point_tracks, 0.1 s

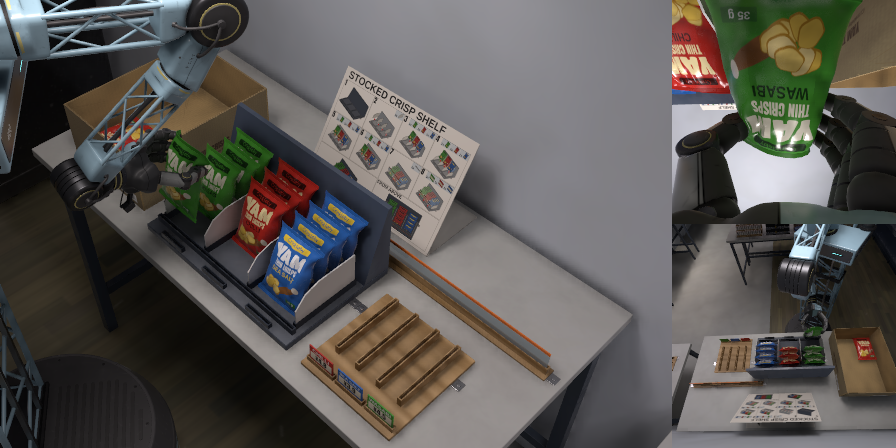R -344 -146 1907, 66 -24 72, -69 -56 45, 78, tips 0 -52 176, 30 50 178, 0 50 178, -30 49 178. Base. Camera 1472, 0 -70 -72
0: (139.4, 168.7, 1.821)
1: (196.5, 170.1, 1.885)
2: (169.8, 147.2, 1.929)
3: (0.000, -0.052, 0.176)
4: (0.030, 0.050, 0.178)
5: (0.000, 0.050, 0.178)
6: (-0.030, 0.049, 0.178)
base: (0.000, 0.000, 0.000)

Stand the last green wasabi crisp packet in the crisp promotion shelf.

0: (141.7, 178.3, 1.840)
1: (198.9, 179.1, 1.899)
2: (174.3, 156.4, 1.945)
3: (0.000, -0.050, 0.176)
4: (0.030, 0.049, 0.178)
5: (0.000, 0.049, 0.178)
